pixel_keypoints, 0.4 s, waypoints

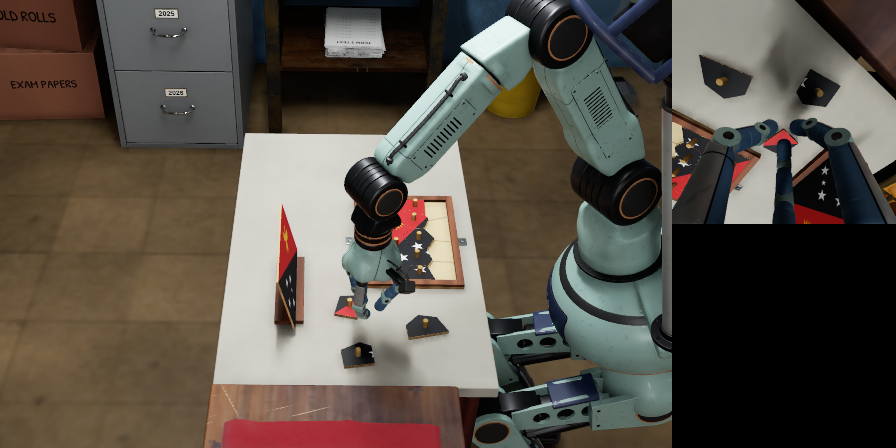R 56 134 1536, -2 75 67, -99 6 -9, 17, tips 0 -17 147, 14 8 147, -14 8 147. Base. Camera 1178, 1 -75 -66

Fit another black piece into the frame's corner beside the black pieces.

R525586478532662478512664478i500500500m500500500 B500500500
